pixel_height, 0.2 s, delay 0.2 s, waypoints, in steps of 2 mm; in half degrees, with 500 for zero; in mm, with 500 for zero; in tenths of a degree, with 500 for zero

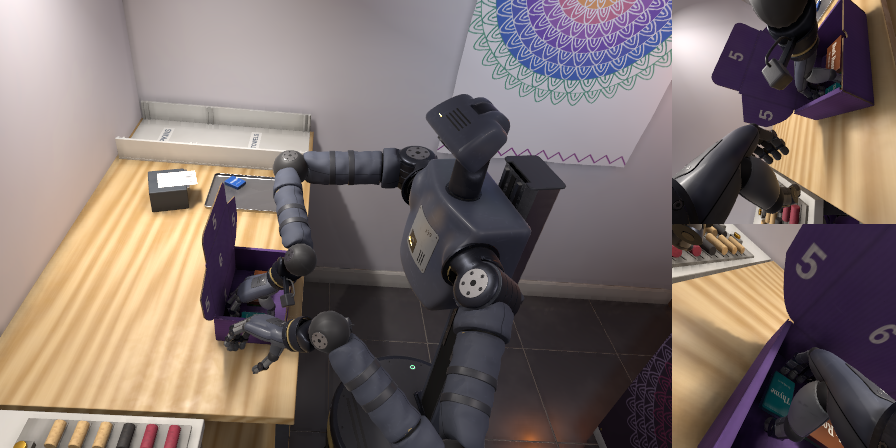R -118 966 814, -2 100 0, -100 -2 2, 65, tips 15 6 124, 21 86 125, 4 87 126, -13 87 121, -27 86 109. L -99 858 625, -48 85 -19, 63 19 -75, 45, tips 15 -17 124, 22 -77 125, 4 -77 126, -12 -78 122, -27 -80 109. Base. Camera 1834, 6 62 78, 100 -9 0

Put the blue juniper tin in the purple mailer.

R251295469500501500499t500500501i500500500m500500500r500500500l500503500 L248355488t500500500i500499501m500499500r500499500l501500500 B500500501
